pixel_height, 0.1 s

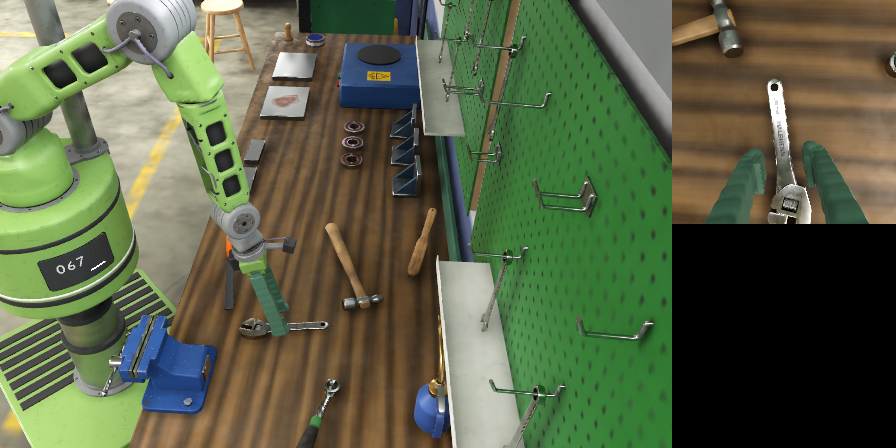R -128 1044 876, 21 98 2, 9 0 -100, 44. Camera 1093, 0 66 76, 100 0 0

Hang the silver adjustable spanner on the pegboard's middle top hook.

R279321030500500500500
